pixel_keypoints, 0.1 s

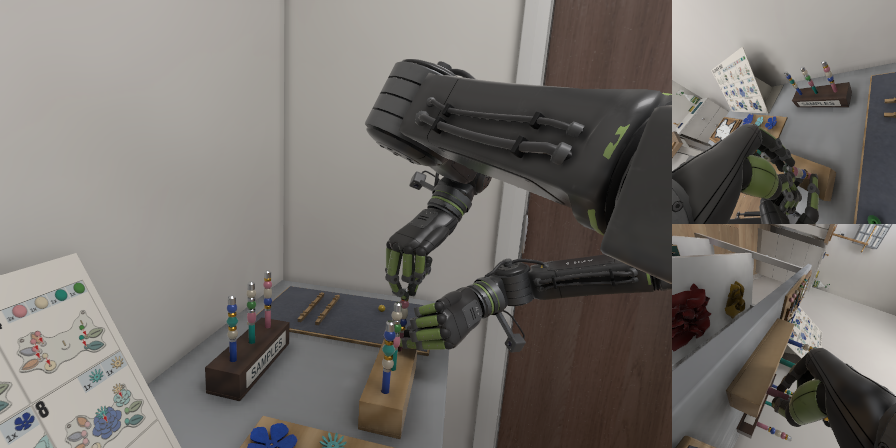R 113 194 700, -90 28 34, -29 19 -94, 1, tips 15 34 124, 16 55 125, 7 45 62, -10 43 56, -22 41 51. L 117 108 687, -4 98 21, 85 -8 51, 5, tips 15 -36 125, 24 -55 126, 6 -57 126, -10 -41 66, -22 -39 60. Base. Camera 404, 3 -98 -21

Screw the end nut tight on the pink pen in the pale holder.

R636648500566666497565672503t502515495i503485494m500500500r500500500l501500500 L573490500573594495563596506t502487496i499505498m500505497r500500497l501499498 B500500500
